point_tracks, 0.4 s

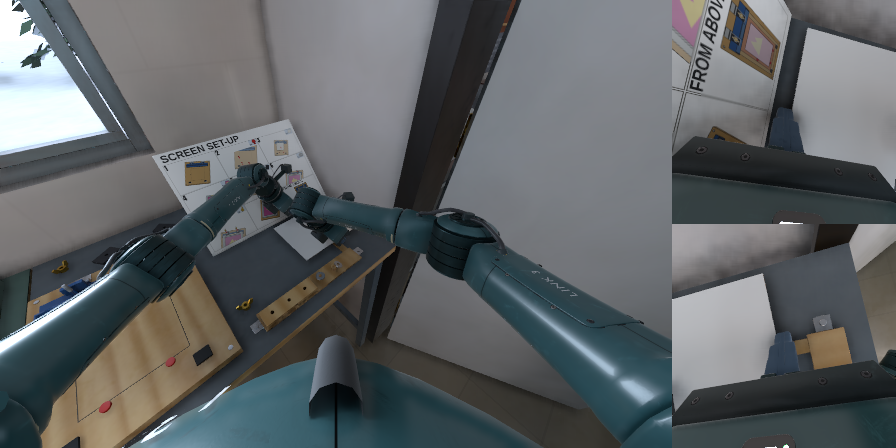R 15 43 664, 37 41 83, 67 51 -55, 0. L -135 -37 751, 36 41 84, 67 51 -54, 0. Base. Head 0 43. Camera 506, 0 -73 -68
0: (322.9, 220.7, 0.564)
1: (337.6, 235.8, 0.670)
2: (342.3, 239.4, 0.659)
10: (272.8, 193.4, 0.650)
11: (296.1, 213.4, 0.745)
12: (292.6, 210.5, 0.756)
base: (0.000, 0.000, 0.000)
head: (0.000, 0.750)

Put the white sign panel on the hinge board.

0: (321.4, 219.9, 0.565)
1: (336.4, 234.8, 0.671)
2: (341.0, 238.5, 0.660)
10: (274.2, 193.9, 0.648)
11: (297.5, 214.0, 0.743)
12: (294.0, 211.2, 0.754)
